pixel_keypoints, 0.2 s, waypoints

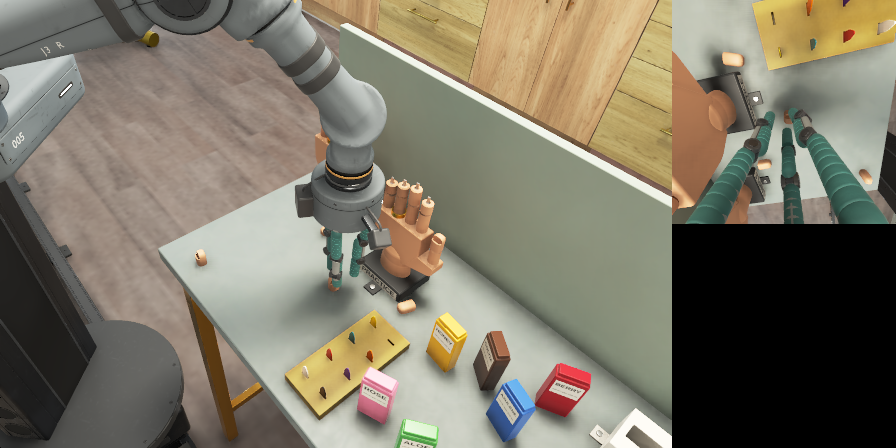R 8 76 820, -4 70 71, -32 66 -68, 29. Base. Camera 682, 4 -70 -71

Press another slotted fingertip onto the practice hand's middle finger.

R509469472510533478499570473 B500500500
